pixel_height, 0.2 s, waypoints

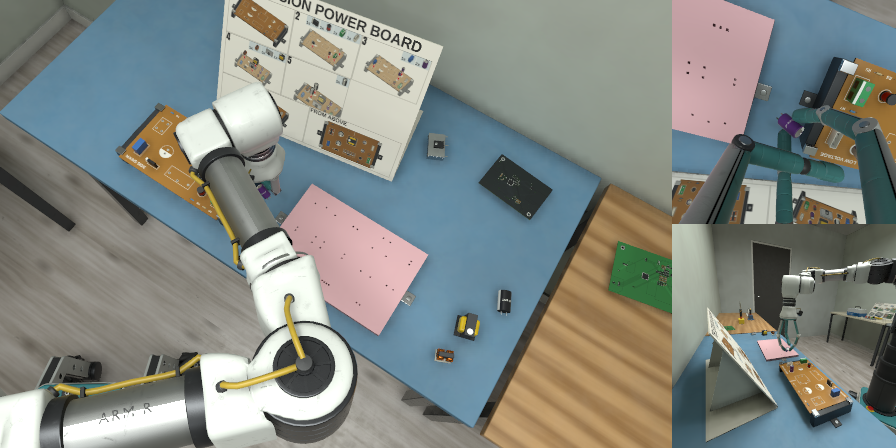R -108 897 393, -2 100 6, -71 -6 70, 42, tips 0 54 154, 16 8 201, -9 6 200. Base. Camera 983, 3 94 34, 100 -3 0

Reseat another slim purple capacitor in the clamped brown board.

R244182087531533523485t500500500i495498498m505500499 B500500500
